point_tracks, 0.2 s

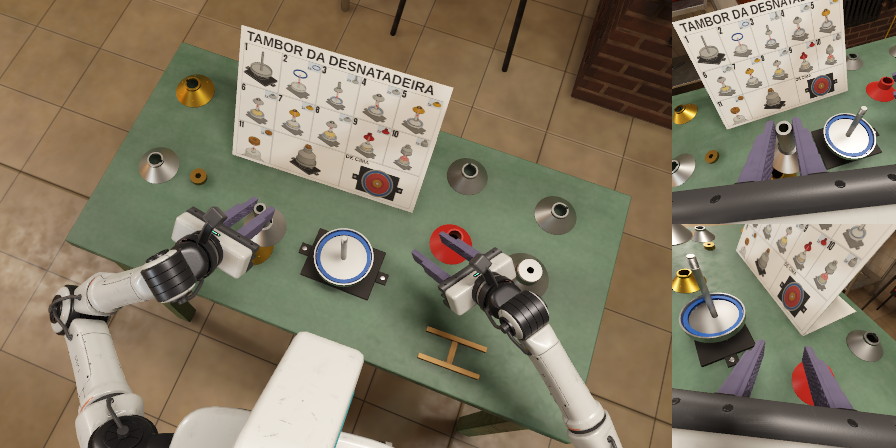R 186 47 1170, -43 -38 82, 83 -52 20, 55. L -135 -25 1070, 39 -38 84, 86 49 -18, 25. Camera 1210, 0 -36 -93
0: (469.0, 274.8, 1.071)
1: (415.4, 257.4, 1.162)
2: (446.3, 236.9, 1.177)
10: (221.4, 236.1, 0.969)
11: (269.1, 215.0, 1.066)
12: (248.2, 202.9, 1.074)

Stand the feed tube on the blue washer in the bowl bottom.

0: (489.8, 269.5, 1.076)
1: (435.0, 251.7, 1.167)
2: (465.8, 231.7, 1.181)
10: (249.8, 240.4, 0.945)
11: (283.9, 211.0, 1.046)
12: (273.5, 206.9, 1.049)
